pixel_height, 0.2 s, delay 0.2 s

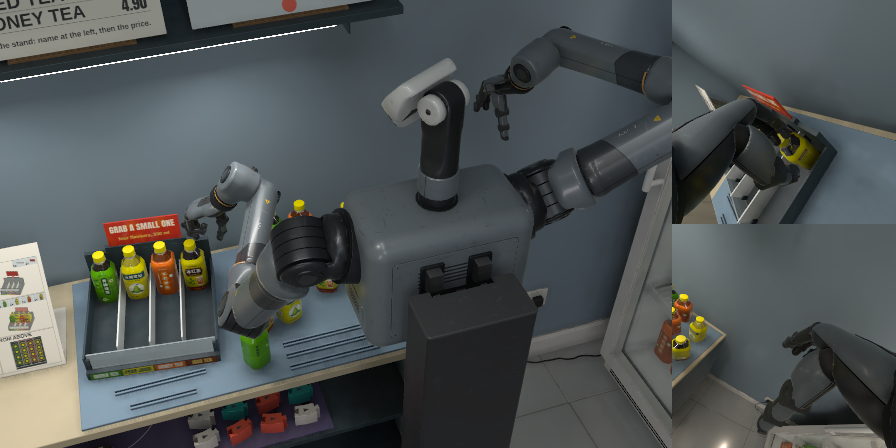R 315 979 1448, 0 100 0, -28 0 96, 96, tips 17 -13 122, 29 106 123, 6 107 125, -18 107 121. L -348 1276 1428, -2 100 0, 97 2 -26, 40, tips 17 -18 123, 26 -75 124, 6 -75 124, -13 -40 67. Camera 1476, -2 66 75, 100 3 0

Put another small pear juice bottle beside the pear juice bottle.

R492119497 L255223189500515499500t500500501i500499500m500500500r500500500
